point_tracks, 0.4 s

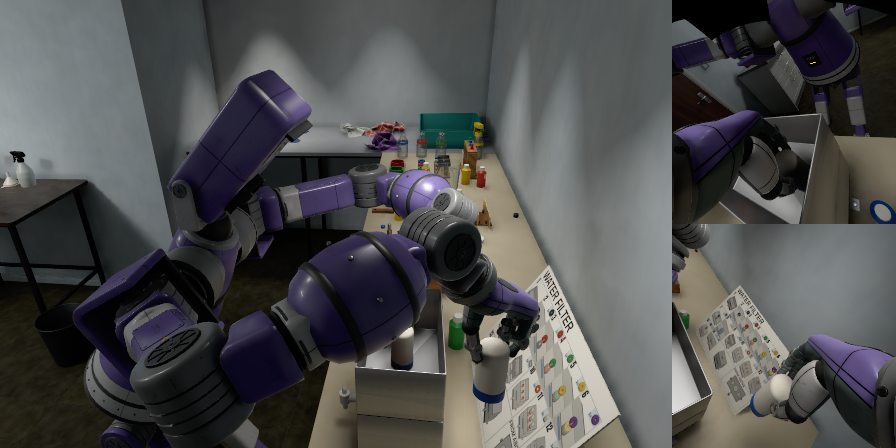R 215 171 643, 5 90 43, 94 -18 29, 35, tips 15 23 124, 24 72 125, 7 72 125, -10 43 56. L 139 171 953, 4 90 42, 85 -25 46, 34, tips 13 -23 124, 24 -72 125, 6 -72 125, -10 -42 56. Base. Camera 818, -4 -90 -43
0: (501.6, 272.9, 0.591)
1: (475.1, 353.3, 0.635)
2: (508.8, 342.9, 0.650)
3: (0.015, 0.023, 0.124)
4: (0.024, 0.072, 0.125)
5: (0.007, 0.072, 0.125)
6: (-0.010, 0.043, 0.056)
10: (404.8, 255.3, 0.902)
11: (414.0, 302.7, 0.966)
12: (392.9, 311.7, 0.941)
13: (0.013, -0.023, 0.124)
14: (0.024, -0.072, 0.125)
15: (0.006, -0.072, 0.125)
16: (-0.010, -0.042, 0.056)
base: (0.000, 0.000, 0.000)

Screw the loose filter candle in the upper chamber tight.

0: (500.9, 272.2, 0.591)
1: (479.3, 351.2, 0.637)
2: (503.8, 343.6, 0.648)
3: (0.016, 0.048, 0.117)
4: (0.022, 0.060, 0.122)
5: (0.006, 0.059, 0.121)
10: (404.1, 255.4, 0.902)
11: (412.5, 308.6, 0.947)
12: (393.3, 305.5, 0.960)
13: (0.019, -0.047, 0.117)
14: (0.022, -0.059, 0.122)
15: (0.006, -0.060, 0.121)
16: (-0.011, -0.043, 0.056)
